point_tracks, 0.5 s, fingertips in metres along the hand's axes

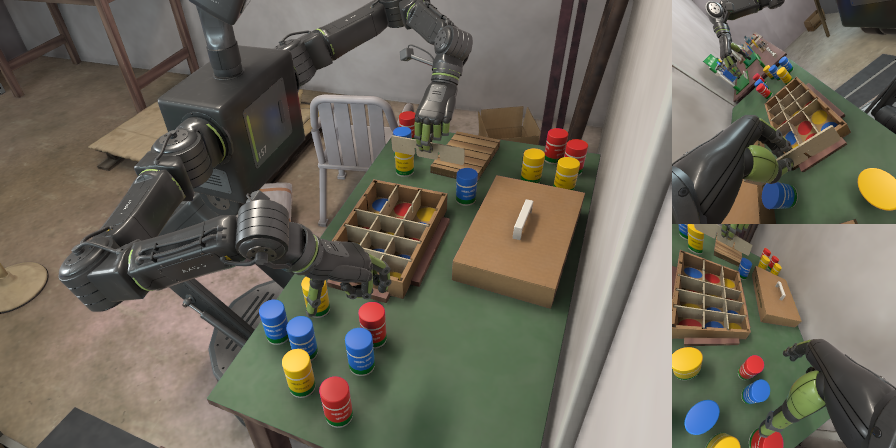R 16 113 855, 10 76 65, 91 -33 24, 96, tips 15 -12 123, 24 105 124, 6 106 125, -10 40 67, -22 39 60. L 206 -179 1227, 8 79 61, 47 -57 68, 0, tips 15 -41 124, 24 -53 126, 6 -54 125, -10 -41 56, -22 -41 51. Base. Camera 821, -10 -76 -65
0: (337.5, 238.6, 0.777)
1: (311.3, 308.5, 0.841)
2: (378.1, 281.6, 0.869)
3 thumb: (0.015, -0.012, 0.123)
4 index: (0.024, 0.105, 0.124)
5 middle: (0.006, 0.106, 0.125)
6 ring: (-0.010, 0.040, 0.067)
7 little: (-0.022, 0.039, 0.060)
10: (427.7, 94.2, 1.154)
11: (427.8, 141.8, 1.234)
12: (424.7, 145.9, 1.220)
13 thumb: (0.015, -0.041, 0.124)
14 index: (0.024, -0.053, 0.126)
15 middle: (0.006, -0.054, 0.125)
16 ring: (-0.010, -0.041, 0.056)
17 little: (-0.022, -0.041, 0.051)
base: (0.000, 0.000, 0.000)

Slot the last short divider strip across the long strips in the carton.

0: (337.3, 239.0, 0.777)
1: (311.1, 308.9, 0.840)
2: (377.9, 282.0, 0.869)
4 index: (0.023, 0.106, 0.124)
7 little: (-0.021, 0.039, 0.060)
10: (401.7, 121.4, 1.115)
11: (403.3, 168.8, 1.194)
12: (400.1, 173.4, 1.180)
13 thumb: (0.017, -0.059, 0.117)
14 index: (0.021, -0.044, 0.122)
15 middle: (0.005, -0.045, 0.121)
16 ring: (-0.010, -0.042, 0.056)
17 little: (-0.021, -0.041, 0.052)
